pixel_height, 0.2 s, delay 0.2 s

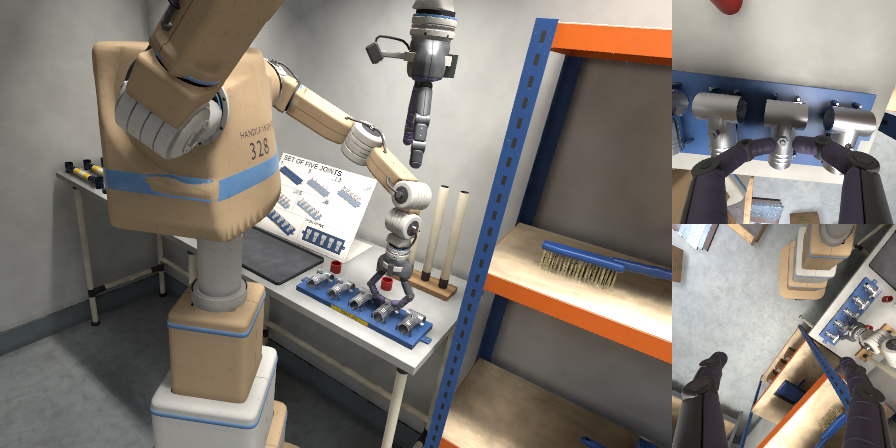R 129 129 634, 0 100 0, 8 0 100, 126, tips 0 -74 146, 0 74 147. L 203 619 954, -1 100 0, 88 1 -47, 16, tips 0 17 130, 0 -16 131. Base. Camera 670, 4 39 92, 99 -10 0

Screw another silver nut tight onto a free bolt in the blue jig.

R411145541500500500500 L386303050501397500501t500500500i500500500 B500500500
